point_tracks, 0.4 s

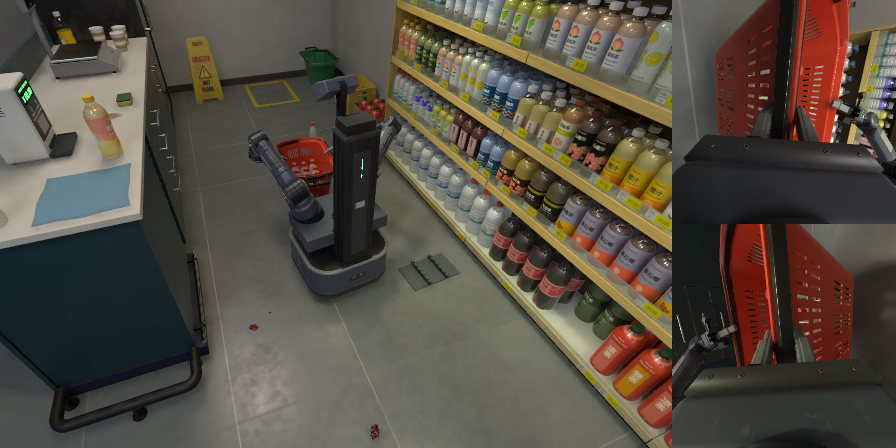R -54 -459 2436, -83 38 41, 56 50 66, 28. L -335 -399 2370, 65 8 75, 55 -74 -40, 32. Base. Camera 1664, 0 -75 -66
0: (342.0, 144.5, 2.388)
1: (324.6, 150.8, 2.420)
2: (328.8, 155.4, 2.452)
10: (267.7, 156.5, 2.279)
11: (284.5, 157.2, 2.359)
12: (280.5, 163.7, 2.380)
base: (0.000, 0.000, 0.000)

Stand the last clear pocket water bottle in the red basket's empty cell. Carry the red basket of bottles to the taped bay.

0: (342.4, 143.1, 2.383)
1: (326.1, 150.5, 2.425)
2: (327.8, 152.5, 2.438)
10: (267.0, 154.8, 2.272)
11: (282.6, 157.4, 2.359)
12: (281.1, 159.9, 2.367)
base: (0.135, 0.003, 0.006)
